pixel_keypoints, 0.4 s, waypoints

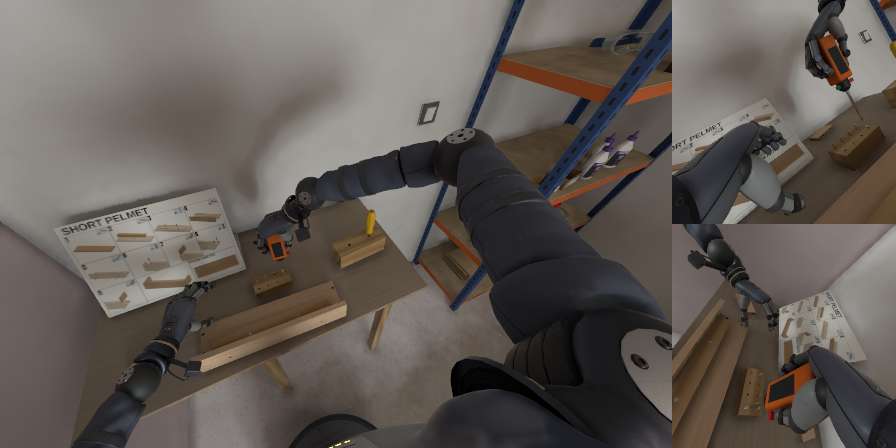R -167 72 684, -4 66 75, -100 2 -8, 36, tips 3 20 123, 21 68 125, 5 73 126, -13 76 121, -27 69 109. L -355 223 684, 15 4 99, 4 100 -5, 76, tips 15 -2 124, 21 -92 125, 4 -93 126, -13 -93 122, -28 -94 107. Base. Camera 1601, 0 -69 -72

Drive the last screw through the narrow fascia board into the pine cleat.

R434495514448538507433539508t504531491i499487496m500489497r501495500l500500500 L339638500t500500500i500500500m500500500r500499500l500500500 B500500500
